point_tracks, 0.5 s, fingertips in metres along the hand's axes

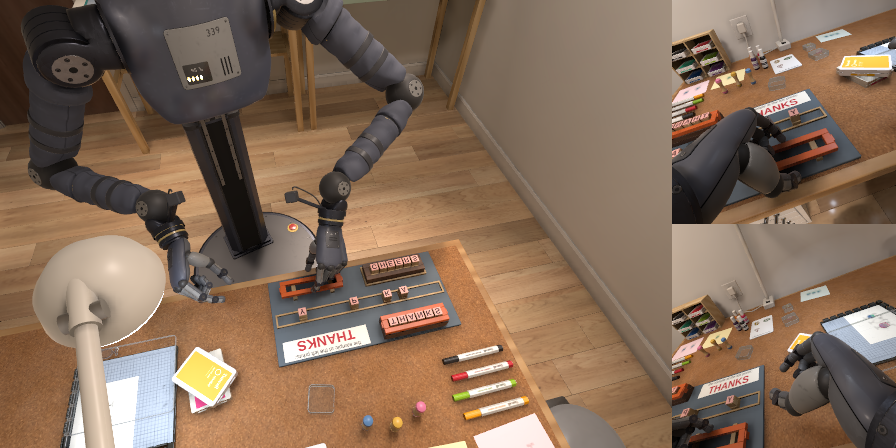R -234 135 761, 80 49 35, -21 77 -60, 15, tips 15 26 124, 15 67 125, 6 43 74, -10 40 66, -21 39 60. L -58 128 877, -36 71 60, -27 -70 67, 29, tips 15 -16 124, 14 -78 125, 7 -43 72, -10 -41 64, -22 -40 56. Base. Camera 811, 0 -61 -79
0: (166.5, 261.9, 0.719)
1: (225.3, 280.9, 0.772)
2: (218.7, 295.6, 0.751)
3 thumb: (0.015, 0.026, 0.124)
4 index: (0.015, 0.067, 0.125)
5 middle: (0.006, 0.043, 0.074)
6 ring: (-0.010, 0.040, 0.066)
7 little: (-0.021, 0.039, 0.060)
10: (328.3, 242.3, 0.805)
11: (308.2, 268.6, 0.893)
12: (312.9, 285.0, 0.860)
13 thumb: (0.015, -0.016, 0.124)
14 index: (0.014, -0.078, 0.125)
15 middle: (0.007, -0.043, 0.072)
16 ring: (-0.010, -0.041, 0.064)
17 little: (-0.022, -0.040, 0.056)
base: (0.000, 0.000, 0.000)

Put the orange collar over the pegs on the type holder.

0: (166.5, 261.9, 0.719)
1: (225.3, 281.0, 0.772)
2: (218.8, 295.5, 0.751)
4 index: (0.015, 0.068, 0.125)
7 little: (-0.021, 0.040, 0.059)
10: (336.4, 251.3, 0.795)
11: (310.0, 271.9, 0.884)
12: (313.9, 289.9, 0.854)
15 middle: (0.007, -0.043, 0.074)
16 ring: (-0.010, -0.041, 0.066)
17 little: (-0.022, -0.040, 0.059)
